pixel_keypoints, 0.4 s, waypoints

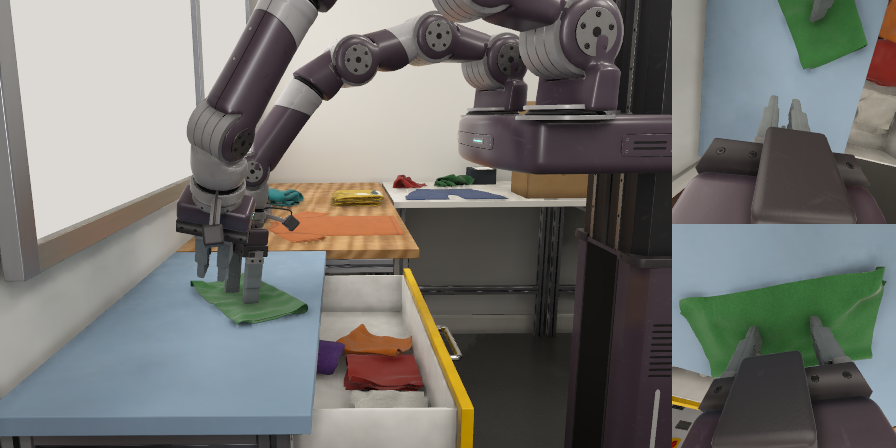R -176 124 1046, -9 99 12, -56 -15 81, 70. L -177 63 813, -18 78 60, 98 19 4, 18. Base. Camera 1136, -1 -98 -19

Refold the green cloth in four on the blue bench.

R408502514425602523387592495 L381463500 B500500500
